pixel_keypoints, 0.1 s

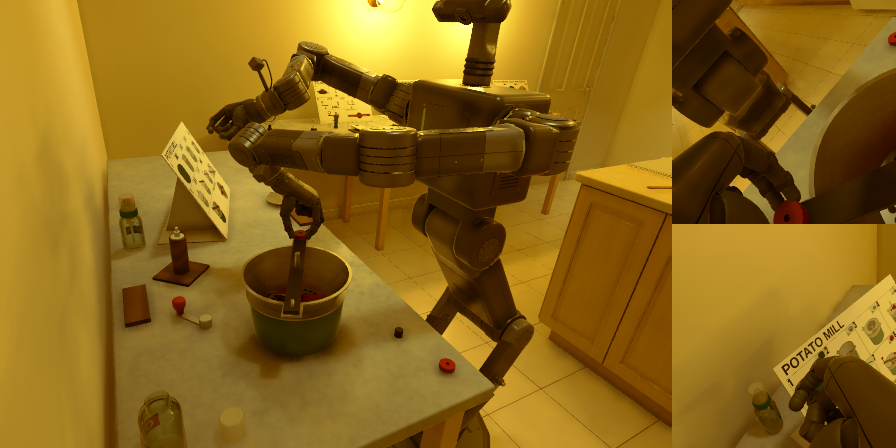R -299 -212 1002, -60 77 -20, -66 -35 66, 27, tips 16 17 106, 16 76 107, 6 44 74, -10 40 66, -22 39 60. L -78 19 922, -5 90 43, -98 3 -18, 20, tips 17 -26 124, 23 -61 125, 6 -63 125, -10 -40 62, -21 -39 56. Base. Camera 584, 5 -90 -43

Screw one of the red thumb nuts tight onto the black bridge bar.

R409317500383372497372365502t500500500i501501500m500500500l500500500 L466435500460508508470513491t500478493i498510496m500510496r500500497l500500498 B500500500
